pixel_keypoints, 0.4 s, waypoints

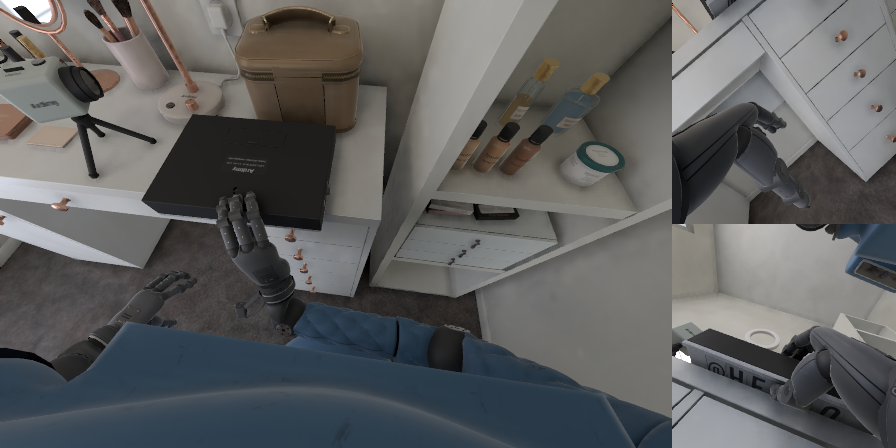R -168 -21 400, -31 -90 29, -1 -30 -95, 40, tips 17 25 123, 27 82 125, 6 81 125, -16 81 121. L -405 200 593, 13 13 98, -31 95 -8, 96, tips 17 13 122, 29 -102 125, 6 -107 125, -18 -107 121. Camera 1120, 0 -48 -88

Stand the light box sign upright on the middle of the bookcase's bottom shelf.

R412583431403484423391469452t503534487i498474494m500484497r500496500 L299630500t500500501i500497499
